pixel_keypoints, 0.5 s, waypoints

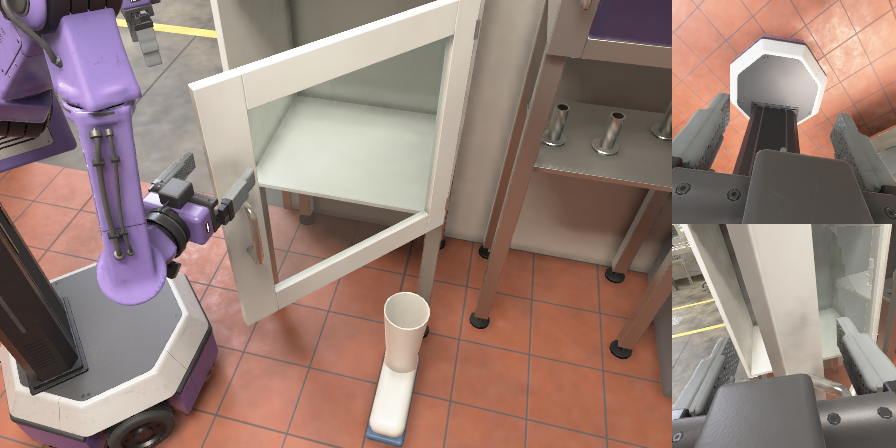R -175 -77 840, 37 -64 67, 93 26 -27, 92. L -354 -330 1055, 3 69 72, 46 63 -62, 94. Camera 1449, -2 -69 -72

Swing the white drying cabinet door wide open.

R342493507367408500409425512 L291142500
